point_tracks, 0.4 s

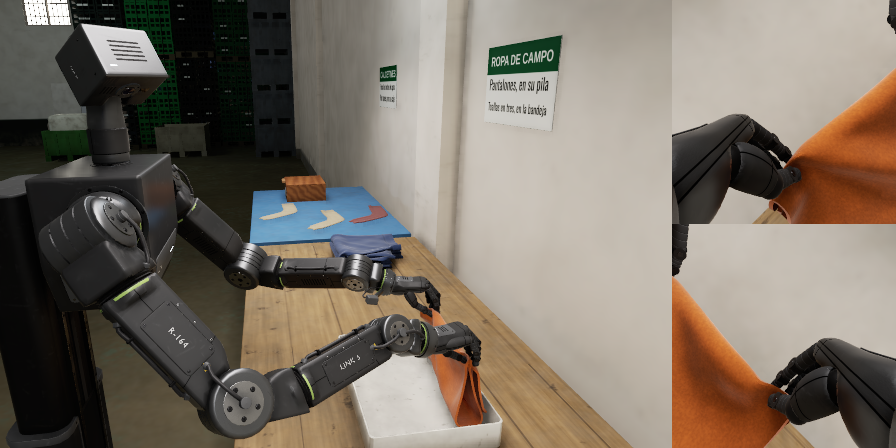R 257 263 937, 53 74 42, 77 -63 13, 3, tips 15 33 104, 19 49 107, 2 48 106, -11 41 103, -23 41 92. L 230 208 1134, 57 80 20, -82 54 19, 1, tips 17 -35 103, 18 -50 106, 1 -46 105, -11 -40 102, -23 -41 92. Base. Camera 1470, -1 -96 -28
0: (438.3, 316.1, 0.887)
1: (460.7, 359.7, 0.936)
2: (469.1, 352.1, 0.939)
3: (0.015, 0.033, 0.104)
4: (0.019, 0.049, 0.107)
5: (0.002, 0.048, 0.106)
6: (-0.011, 0.041, 0.103)
7: (-0.023, 0.041, 0.092)
10: (404.2, 271.1, 1.109)
11: (427.3, 312.2, 1.136)
12: (434.8, 307.8, 1.132)
13: (0.017, -0.035, 0.103)
14: (0.018, -0.050, 0.106)
15: (0.001, -0.046, 0.105)
16: (-0.011, -0.040, 0.102)
17: (-0.023, -0.041, 0.092)
base: (0.000, 0.000, 0.000)

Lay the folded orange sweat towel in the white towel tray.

0: (422.8, 322.0, 0.886)
1: (446.7, 364.8, 0.935)
2: (454.1, 358.1, 0.937)
3: (0.017, 0.063, 0.088)
4: (0.016, 0.029, 0.097)
5: (0.004, 0.037, 0.100)
6: (-0.011, 0.039, 0.103)
10: (391.6, 275.4, 1.107)
11: (415.0, 316.5, 1.134)
12: (422.1, 312.4, 1.130)
13: (0.017, -0.063, 0.088)
14: (0.016, -0.028, 0.097)
15: (0.004, -0.036, 0.100)
